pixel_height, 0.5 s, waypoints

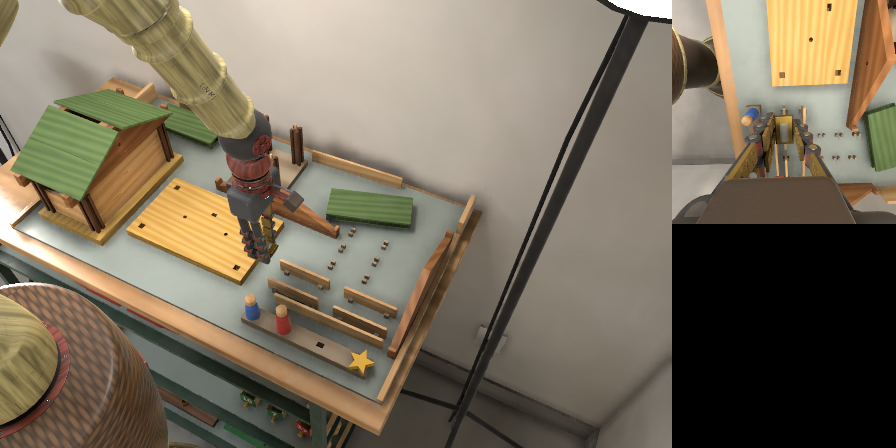R -134 872 664, 1 100 -1, 45 0 89, 27. Base. Camera 1025, 0 77 63, 100 0 0

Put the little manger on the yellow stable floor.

R214193137500500501473 B500500500
